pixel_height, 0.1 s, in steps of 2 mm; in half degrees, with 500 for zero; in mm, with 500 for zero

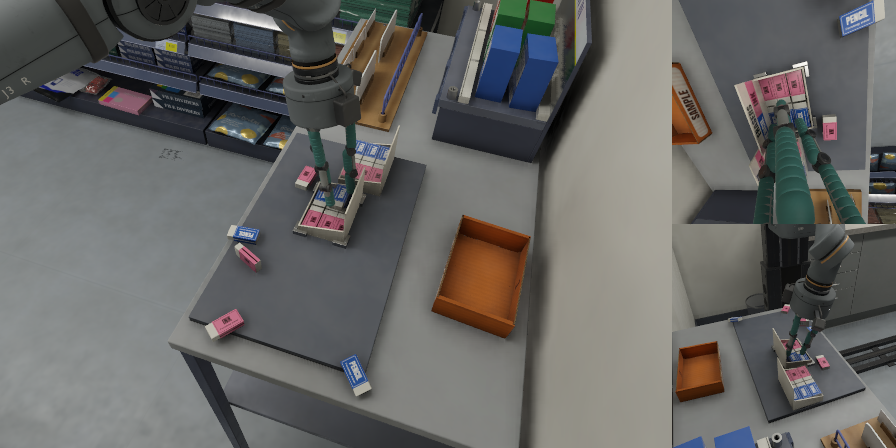R 20 571 533, 17 97 -20, -97 13 -19, 37. Camera 1483, 3 78 62, 100 -4 0

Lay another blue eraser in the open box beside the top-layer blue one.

R334188456500500500500
